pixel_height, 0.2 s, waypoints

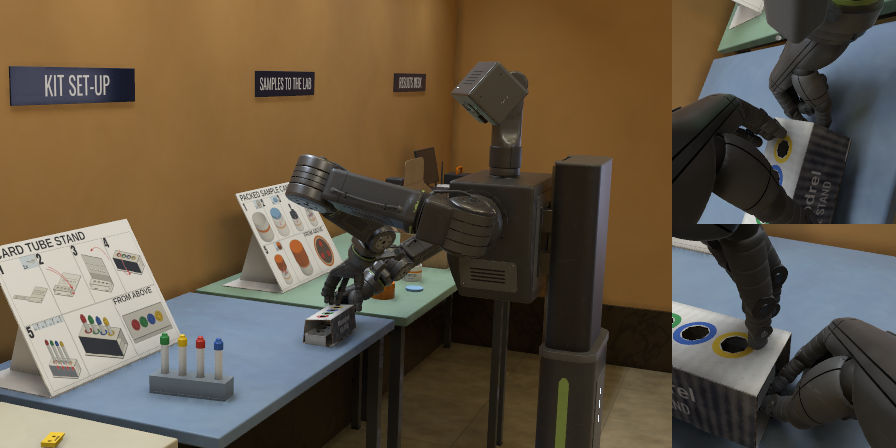R 21 591 2130, -21 80 -55, -93 0 36, 0, tips 14 30 105, 13 49 105, 5 36 63, -9 34 55, -18 33 50. L 36 531 2078, -10 98 -14, 55 -7 -83, 81, tips 12 10 103, 16 -81 106, 3 -90 105, -10 -90 102, -24 -88 86. Base. Camera 605, 0 16 99, 100 -2 0

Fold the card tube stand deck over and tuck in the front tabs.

R338325007500500500505t492495501i500500500m500500500r500500500l500500500 L344303074500500500500t500500500i500499500m500500500r500501500l500500500 B500500500
